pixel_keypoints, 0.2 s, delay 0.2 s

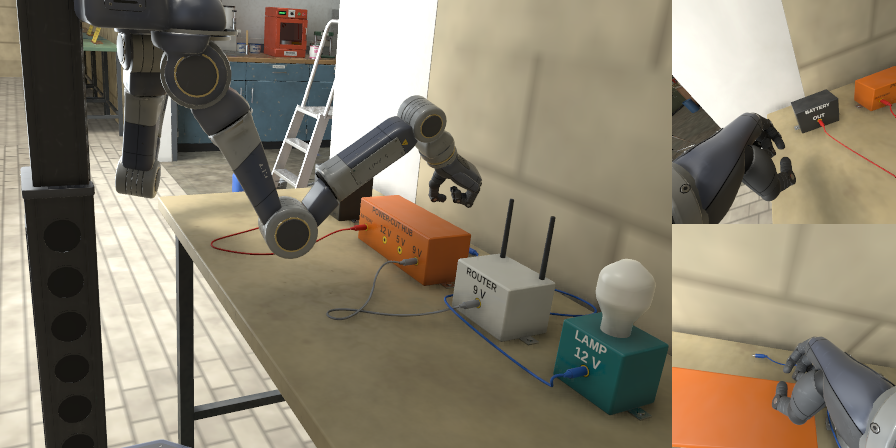R 227 -41 1287, -15 73 66, 98 1 21, 6, tips 18 32 107, 18 62 108, 6 44 75, -10 40 66, -21 39 60. L -257 -238 1603, 28 95 11, -85 30 -42, 5, tips 18 -32 106, 18 -62 108, 6 -43 74, -10 -40 66, -21 -39 59. Base. Camera 499, 7 -95 -32

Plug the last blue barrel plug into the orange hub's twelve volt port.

R665422555635488547648487553t500500500i500499500m500500500r500500499l500500500 L383288500392360499403354501t500500500i500499500m500500500r500500500l500500500 B500500500
